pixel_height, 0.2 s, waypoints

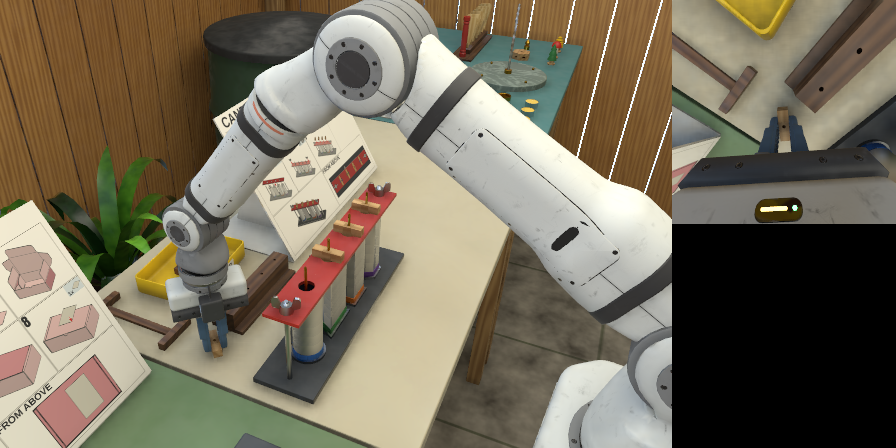R -185 667 680, 1 100 0, 94 -1 35, 14. Base. Camera 686, 0 55 84, 100 -1 0

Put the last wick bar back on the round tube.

R212330038500500500486 B500500500
